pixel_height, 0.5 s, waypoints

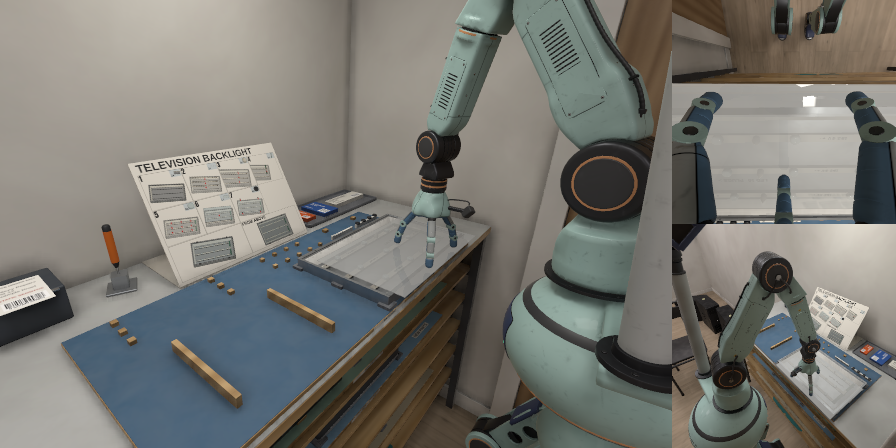R 234 381 796, 1 100 -1, -94 0 -35, 142, tips 0 -82 146, 71 41 146, -71 41 146. Base. Camera 440, 1 37 93, 100 -1 0

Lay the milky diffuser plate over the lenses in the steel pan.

R423252045500500499500i500500500m500500500 B500500500
